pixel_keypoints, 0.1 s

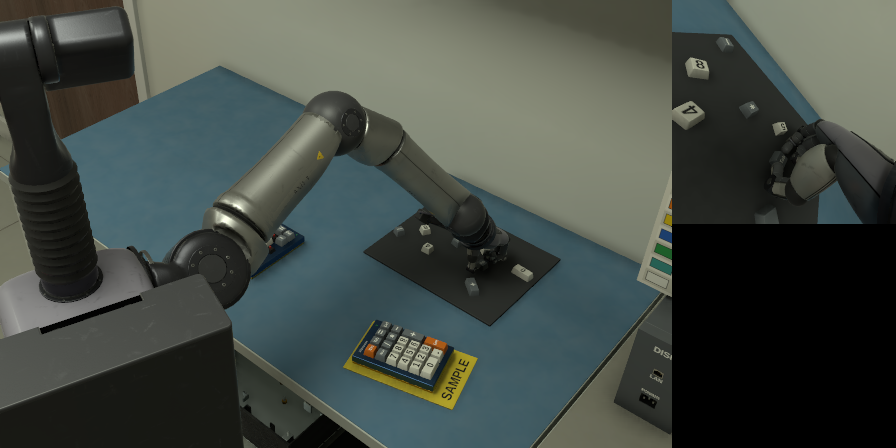R 263 76 1479, -1 78 62, 73 -42 54, 8, tips 15 24 90, 15 54 91, 5 36 63, -8 34 55. Base. Camera 1787, 1 -78 -62

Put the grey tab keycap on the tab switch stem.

R652483500640566501648557499t500504500i500496500m500500500r500499499 B500500500
